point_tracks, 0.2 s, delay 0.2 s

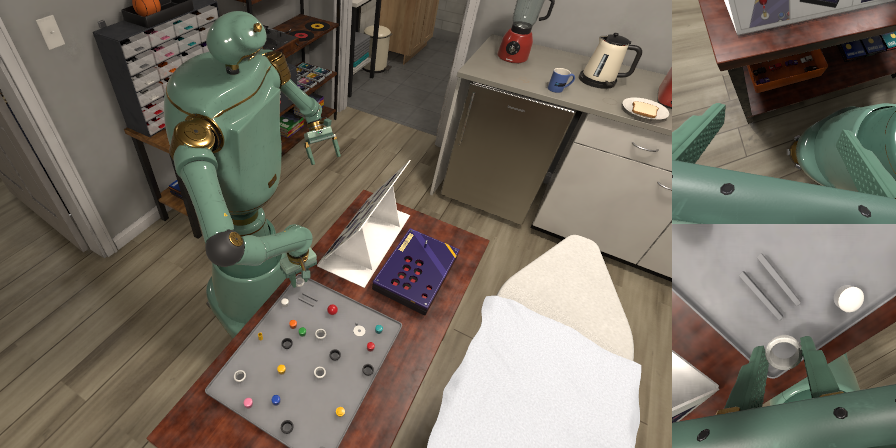R -123 190 1442, -3 71 71, -84 37 -40, 33. L -44 -276 1801, 29 94 15, -87 33 -36, 110. Base. Camera 1930, 3 -71 -71
0: (297.2, 256.3, 1.357)
1: (305.2, 276.2, 1.452)
2: (291.4, 283.0, 1.431)
10: (316.1, 129.0, 1.783)
11: (310.7, 161.3, 1.778)
12: (338.1, 152.9, 1.825)
base: (0.000, 0.000, 0.000)

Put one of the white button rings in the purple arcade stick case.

0: (297.0, 253.5, 1.347)
1: (300.7, 275.8, 1.436)
2: (295.5, 278.3, 1.428)
10: (316.1, 129.0, 1.782)
11: (310.7, 161.3, 1.778)
12: (338.1, 152.9, 1.824)
